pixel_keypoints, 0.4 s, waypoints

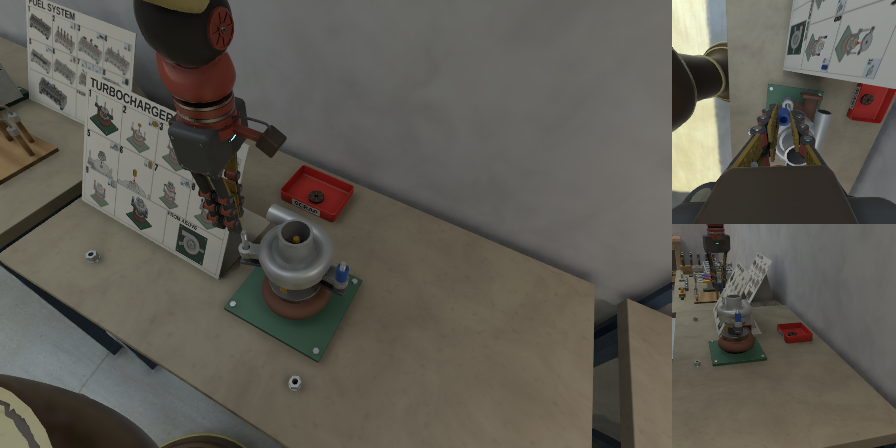R -162 -17 529, -9 62 78, 30 -73 62, 18. Base. Camera 672, 9 -62 -78

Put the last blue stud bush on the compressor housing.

R391389516401486524407472503 B500500500
